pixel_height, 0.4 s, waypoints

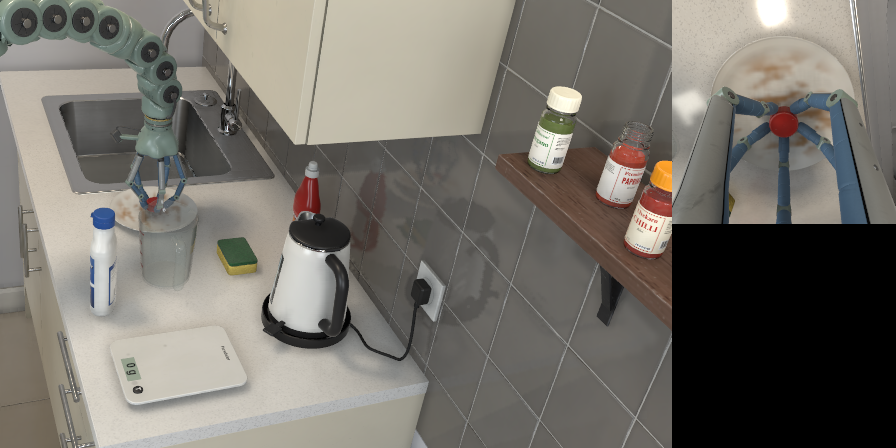R -260 1064 1713, 0 100 0, 77 0 64, 34, tips 0 -23 191, 22 -7 191, 14 19 191, -14 19 191, -22 -7 191. Camera 1100, 8 52 85, 99 -15 0

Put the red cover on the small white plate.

R154204030500500500485t500507498i489504496m493490496r506491496l510503496
